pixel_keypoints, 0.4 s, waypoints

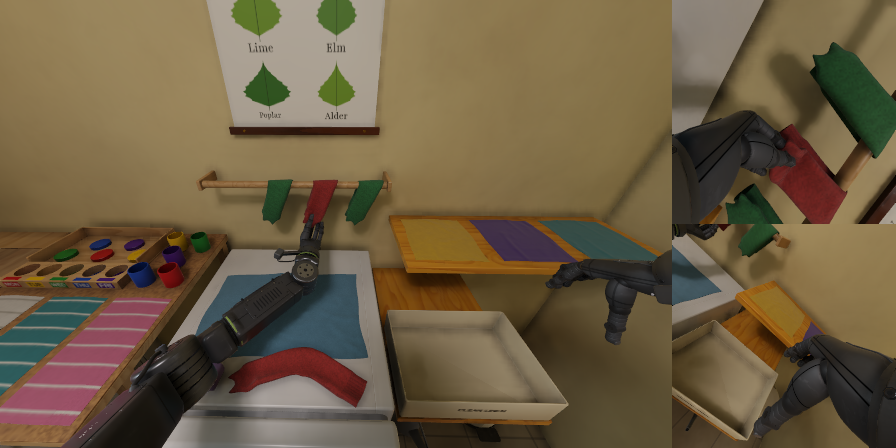R 385 131 353, 0 85 52, 0 -52 85, 81, tips 13 -10 103, 18 89 104, 3 90 105, -11 90 102, -24 88 86. L -77 -19 697, 20 -96 20, 20 -16 -97, 0, tips 12 -36 105, 18 -44 106, 3 -43 106, -11 -38 103, -23 -40 92. Base. Head 0 32. Camera 667, 0 -85 -53

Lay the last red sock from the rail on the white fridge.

R794531499 L459544440478488448474490461t507456472i496526487m501514492r500499500l500499500 B500500500
